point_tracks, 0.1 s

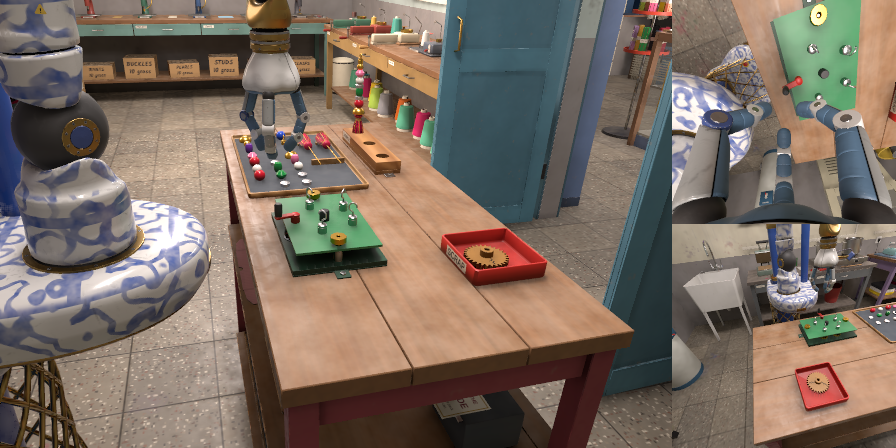R -101 -129 871, -1 90 44, 85 24 -47, 33, tips 0 -25 146, 21 12 146, -22 12 147. Base. Camera 1300, 2 -90 -44
0: (270.2, 69.0, 0.818)
1: (260.5, 141.4, 0.884)
2: (286.5, 147.0, 0.859)
3: (0.000, -0.025, 0.146)
4: (0.021, 0.012, 0.146)
5: (-0.022, 0.012, 0.147)
base: (0.000, 0.000, 0.000)

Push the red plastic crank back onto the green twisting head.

0: (260.5, 66.6, 0.813)
1: (250.8, 139.5, 0.878)
2: (276.7, 145.3, 0.853)
3: (0.000, -0.024, 0.146)
5: (-0.021, 0.012, 0.147)
